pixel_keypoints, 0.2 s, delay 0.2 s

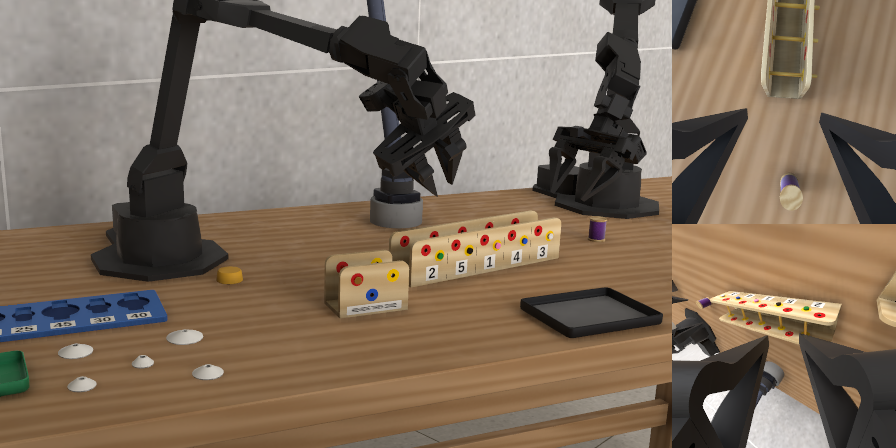R 147 -59 1161, 28 68 68, -76 59 -28, 28. L 396 -56 1378, -43 90 -3, -52 -22 82, 66. Camera 404, 1 -97 -26

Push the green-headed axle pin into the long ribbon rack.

R584339500614422500589451500 L770326501722416501760428501
